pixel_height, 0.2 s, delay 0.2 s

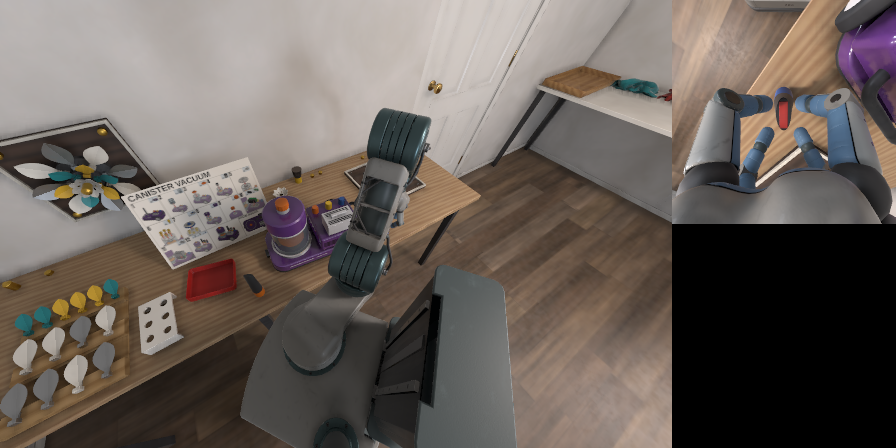R 207 687 566, 0 100 0, -42 0 91, 48, tips 0 -33 157, 34 0 158, 0 34 157, -34 0 158. Base. Head -69 52. Camera 785, 0 79 62, 100 0 0

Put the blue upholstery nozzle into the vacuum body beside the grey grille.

R386221076500499500500t500499500i501500500m500500500r500500500
